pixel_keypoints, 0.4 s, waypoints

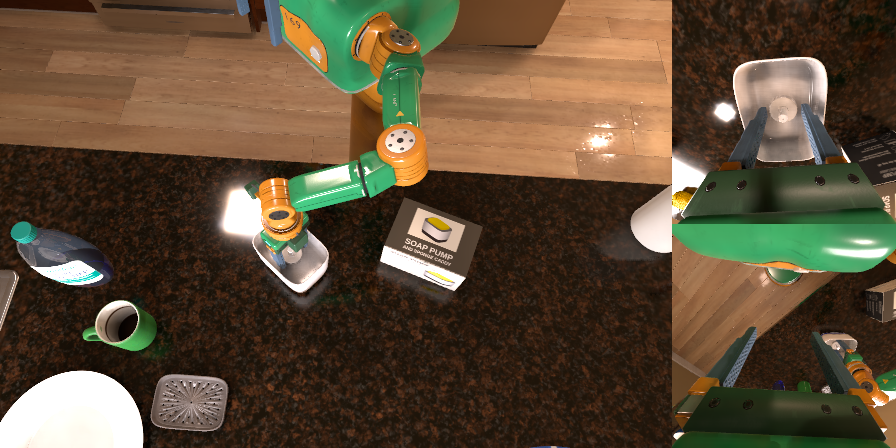R -128 -337 781, 0 39 92, 65 69 -30, 80. L -87 56 927, 2 41 91, 68 -67 29, 50. Camera 1842, 0 -39 -92

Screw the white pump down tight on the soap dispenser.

R410119500405173500441223500 L449507504468524504443560504
